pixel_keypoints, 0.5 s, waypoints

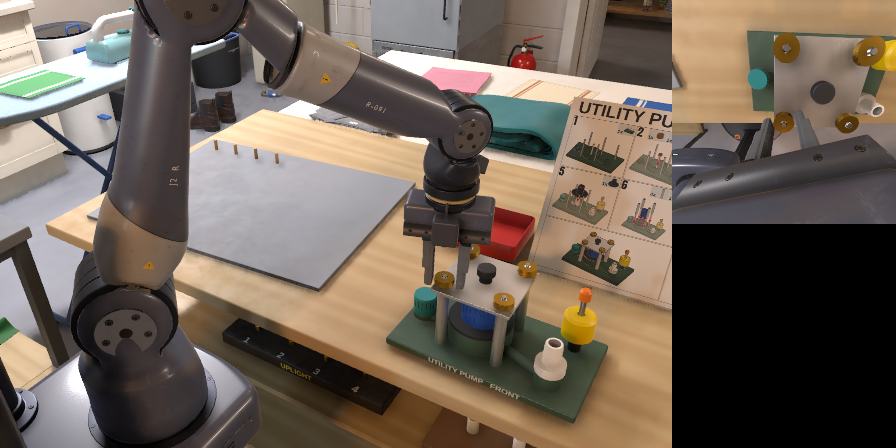R 150 72 852, 4 85 53, 96 12 -25, 32. Base. Camera 651, -4 -85 -53

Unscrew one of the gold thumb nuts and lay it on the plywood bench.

R612463500602560518612593482
